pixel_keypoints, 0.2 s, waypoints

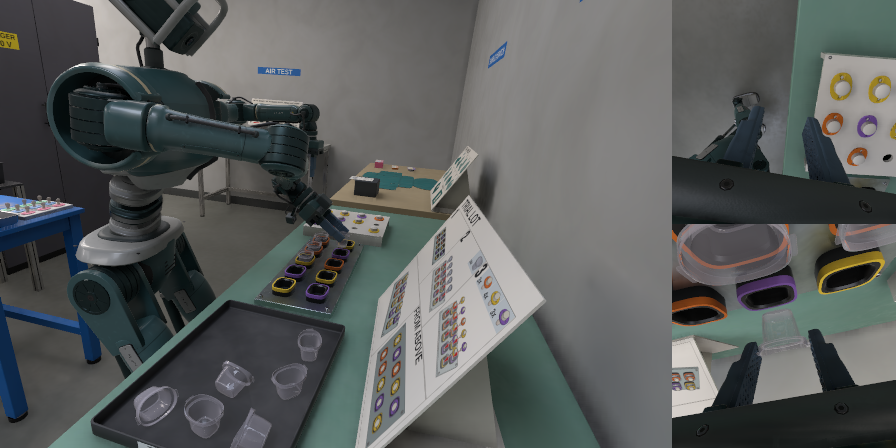R 15 27 982, 73 69 4, 23 -30 92, 46. L -110 -188 1317, -7 94 33, 92 19 -34, 38. Base. Camera 414, 7 -95 -31

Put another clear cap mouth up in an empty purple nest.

R473474501502524504506513497 L471372500 B500500500
